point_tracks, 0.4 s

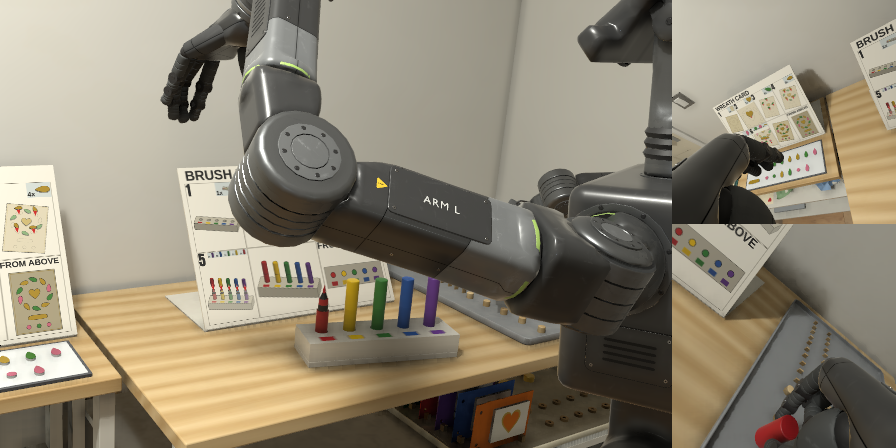R 321 108 1535, -8 96 25, -55 -25 79, 8, tips 15 30 124, 16 62 125, 6 45 63, -10 42 56, -21 40 52. L -141 -133 974, -8 97 25, 81 21 -55, 96, tips 15 12 123, 21 -106 124, 4 -106 125, -13 -107 122, -28 -104 102. Base. Camera 543, 8 -97 -25
0: (505.9, 218.9, 1.505)
1: (502.7, 279.8, 1.524)
2: (492.5, 275.5, 1.546)
3: (0.015, 0.030, 0.124)
4: (0.016, 0.062, 0.125)
5: (0.006, 0.045, 0.063)
6: (-0.010, 0.042, 0.056)
7: (-0.021, 0.040, 0.052)
10: (226.9, 18.3, 0.945)
11: (257.7, 123.4, 0.943)
12: (189.7, 111.2, 1.006)
13: (0.015, 0.012, 0.123)
14: (0.021, -0.106, 0.124)
15: (0.004, -0.106, 0.125)
16: (-0.013, -0.107, 0.122)
17: (-0.028, -0.104, 0.102)
base: (0.000, 0.000, 0.000)

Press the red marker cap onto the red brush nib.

0: (472.4, 202.2, 1.446)
1: (467.9, 265.0, 1.470)
2: (460.7, 261.8, 1.485)
3: (0.016, 0.042, 0.121)
4: (0.017, 0.050, 0.121)
5: (0.006, 0.045, 0.062)
6: (-0.011, 0.044, 0.056)
7: (-0.021, 0.041, 0.051)
10: (225.8, 18.6, 0.945)
11: (256.7, 123.6, 0.943)
12: (188.8, 111.5, 1.006)
